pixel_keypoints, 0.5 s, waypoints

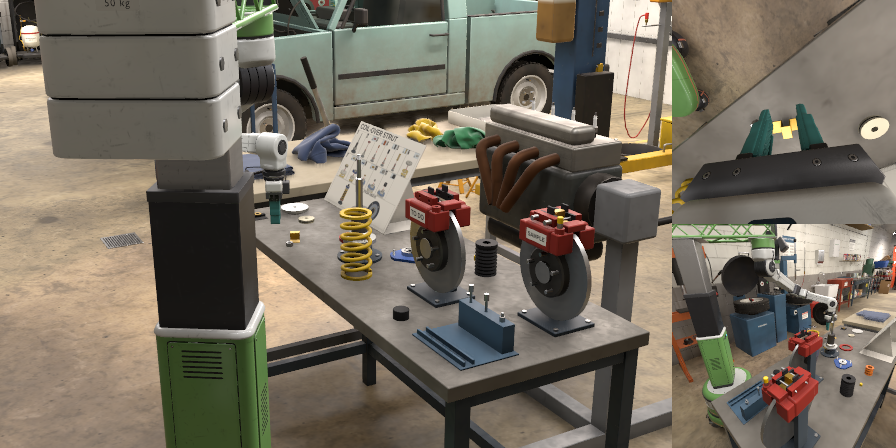R -184 -19 2675, 2 95 32, -2 -32 95, 35. Base. Camera 1665, -2 -95 -32

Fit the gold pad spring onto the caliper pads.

R456431498457492498456484498 B500500500
